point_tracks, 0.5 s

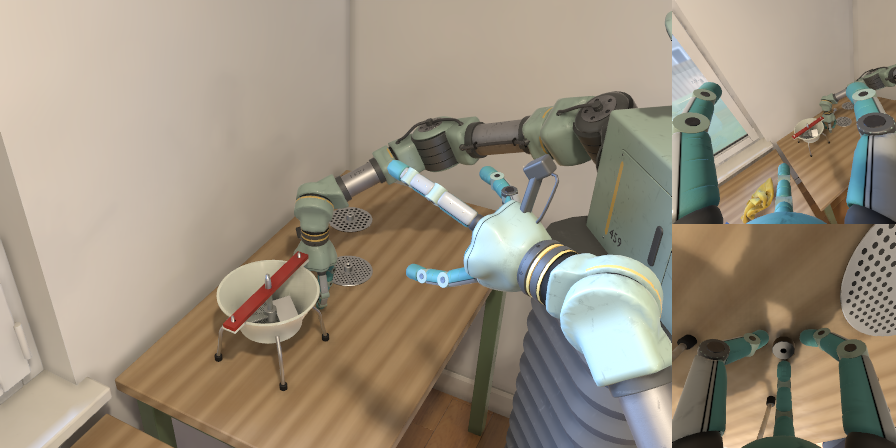R -46 159 1609, -1 85 52, 99 8 -11, 42, tips 0 -29 147, 26 15 147, -25 14 147. L 114 -19 816, -56 -40 73, 81 -46 37, 142, tips 0 82 147, 71 -41 147, -71 -41 147. Base. Camera 1050, -1 -83 -56
0: (314.1, 249.8, 1.546)
1: (300.6, 293.3, 1.612)
2: (328.0, 295.9, 1.606)
3: (0.000, -0.029, 0.147)
4: (0.026, 0.015, 0.147)
5: (-0.025, 0.014, 0.147)
10: (514.4, 251.9, 0.729)
11: (487.9, 174.8, 0.846)
12: (379.4, 240.4, 0.786)
13: (0.000, 0.082, 0.147)
14: (0.071, -0.041, 0.147)
15: (-0.071, -0.041, 0.147)
base: (0.000, 0.000, 0.000)

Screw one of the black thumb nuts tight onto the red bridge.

0: (313.9, 249.6, 1.546)
1: (305.0, 293.5, 1.611)
2: (323.3, 295.2, 1.607)
3: (0.000, -0.017, 0.147)
4: (0.017, 0.010, 0.147)
5: (-0.015, 0.009, 0.147)
10: (514.4, 252.1, 0.729)
11: (488.0, 175.0, 0.846)
12: (379.4, 240.4, 0.786)
